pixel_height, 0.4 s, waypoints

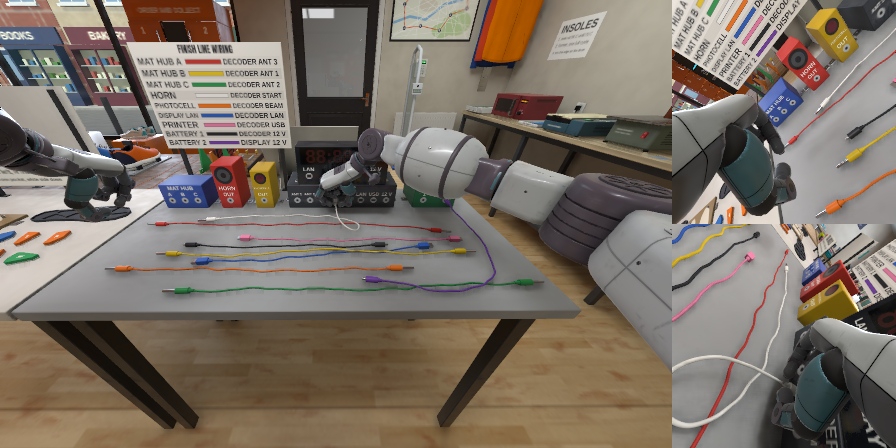R -1 367 682, 1 95 30, -99 -3 14, 6, tips 24 39 133, 27 77 135, 9 54 93. L -496 247 432, -27 96 9, -1 10 -100, 5, tips 24 -40 133, 26 -77 135, 9 -54 93. Base. Head 0 33. Camera 396, 0 55 84, 100 0 0

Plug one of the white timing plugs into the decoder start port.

R335205025500500500499t500500500i500500500m500500499 L111210149500500500501t500501500i500500500m500500500 B500500500
